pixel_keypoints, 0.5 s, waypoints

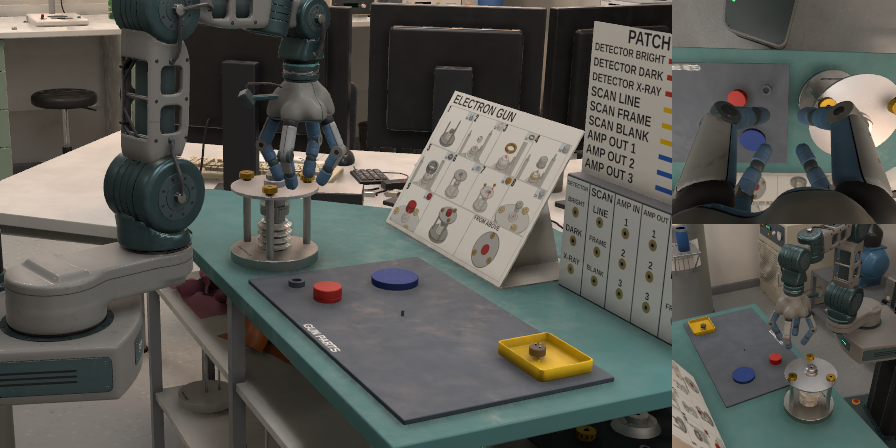R -60 -85 1782, -2 95 30, 33 -28 90, 57, tips 0 -38 158, 37 0 157, 0 38 157, -38 0 157. Base. Camera 625, 2 -96 -29

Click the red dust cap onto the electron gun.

R492450458483568459499548458t500500500i500500500m500500500r500500500 B500500500
